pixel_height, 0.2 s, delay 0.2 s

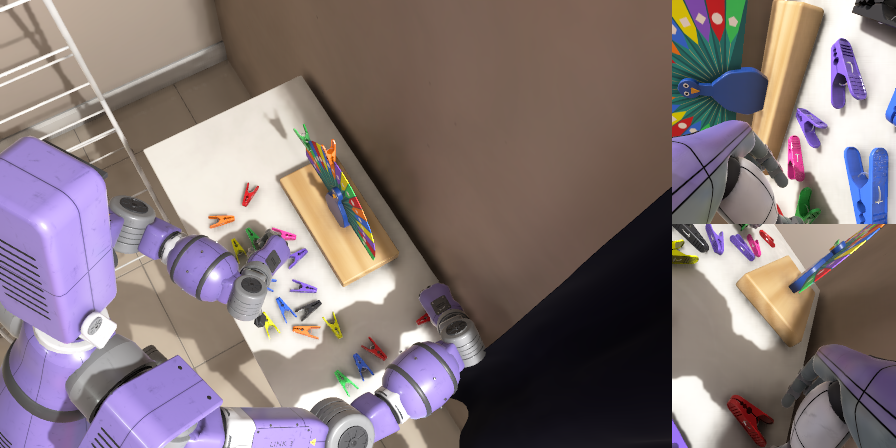R 259 1424 382, 27 95 15, -47 0 88, 27, tips 15 18 124, 15 76 125, 6 44 75, -10 40 66. L -131 1422 525, -41 71 57, -81 0 -59, 20, tips 15 -22 124, 15 -71 125, 7 -44 74, -10 -40 66. Base. Camera 1462, 2 93 38, 100 -3 0

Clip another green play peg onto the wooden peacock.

R436311013499499499499t500500500i500500500m500500499r500501499 L259246016500500500496t499498501i500502501m499500500r500500501 B500500500
